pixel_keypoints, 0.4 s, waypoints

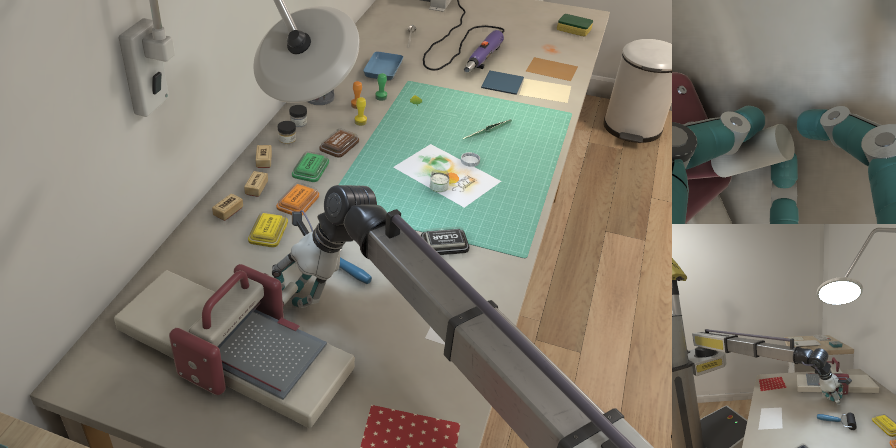R -83 131 1448, -44 67 60, 90 31 31, 24, tips 0 -23 147, 16 9 147, -16 9 146. Camera 1822, 0 -76 -65

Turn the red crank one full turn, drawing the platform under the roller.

R495546489454595490471603490t500505497i494497498m506497498
